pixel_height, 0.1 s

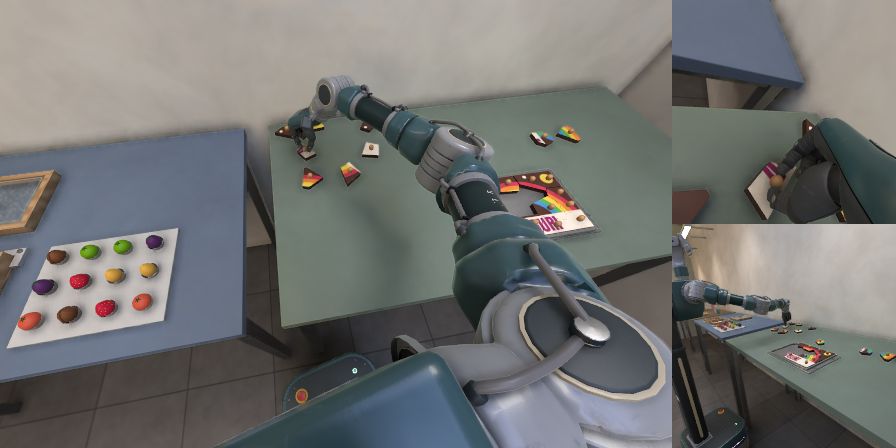R -97 542 611, 0 100 0, -86 0 51, 6, tips 15 31 124, 15 60 126, 6 44 74, -10 40 66, -21 39 60. Base. Head -22 58. Camera 572, 0 85 52, 100 0 0

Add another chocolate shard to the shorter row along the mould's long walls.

R303145027500500500494t500503500i501496500m500500499r500500500l500500500 B500500500
